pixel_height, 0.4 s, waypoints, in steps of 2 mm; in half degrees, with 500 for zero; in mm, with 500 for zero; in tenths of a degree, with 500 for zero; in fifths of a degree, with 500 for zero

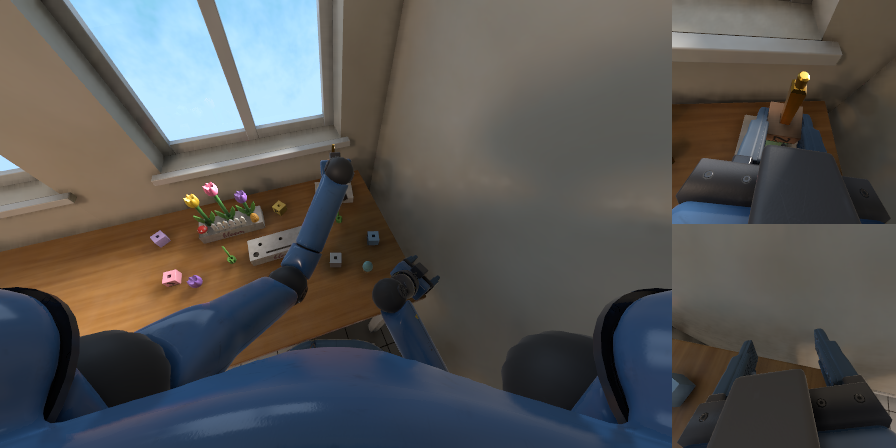R 264 638 262, 65 57 51, 62 0 -79, 72. L -9 549 620, -8 60 79, 100 0 10, 37. Base. Head 0 56. Camera 1493, 0 83 56, 100 0 0

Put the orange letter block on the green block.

R423269427500499501500 L333178438500501500487 B500500500
